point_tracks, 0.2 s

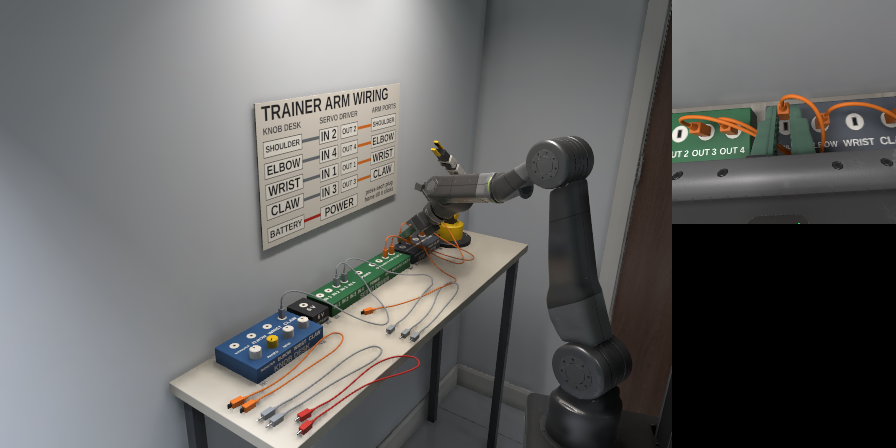R 202 36 1583, -57 50 65, 61 -27 75, 11. Base. Camera 1463, -1 -94 -34
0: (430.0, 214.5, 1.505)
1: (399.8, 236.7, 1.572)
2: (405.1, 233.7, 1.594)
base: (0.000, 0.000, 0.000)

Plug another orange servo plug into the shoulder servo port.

0: (432.9, 215.6, 1.500)
1: (403.5, 237.3, 1.571)
2: (406.9, 235.4, 1.586)
